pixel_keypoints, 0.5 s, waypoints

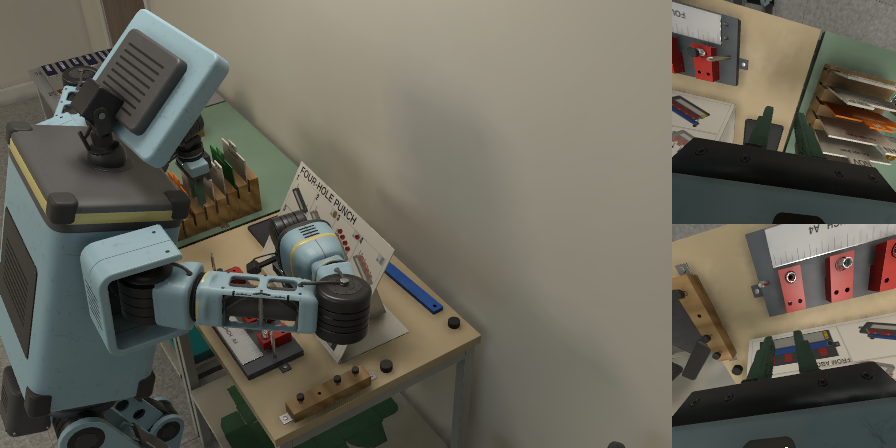R -87 179 1687, 4 80 60, -52 -50 69, 28. L -352 -71 1953, 5 80 60, -52 -49 70, 31. Base. Camera 1280, -4 -80 -60

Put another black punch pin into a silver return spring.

R511608444520683444506660448 L355398500359450500366464500 B500500500
